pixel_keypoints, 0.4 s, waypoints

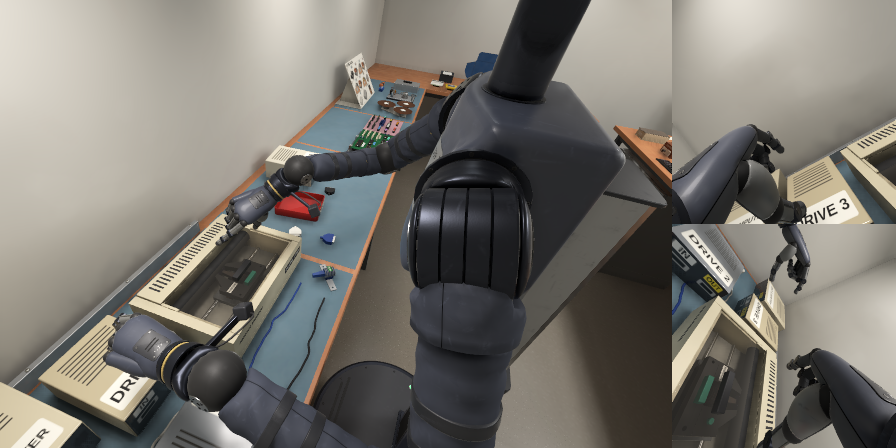R -246 23 798, -56 56 61, -54 31 -78, 72, tips 15 -12 123, 16 105 124, 6 44 74, -10 40 67, -21 39 59. L -335 200 544, -57 38 73, 72 65 22, 48, tips 15 -4 124, 15 -90 126, 6 -43 74, -10 -40 66, -22 -39 59. Base. Camera 764, 10 -77 -63

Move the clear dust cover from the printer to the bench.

R431514517413527508396559520t500500500i500500500m500500500r500500500l500500500 L358640655350679609332640637t500499500i500500500m499500500r500501500l500501500 B500500500
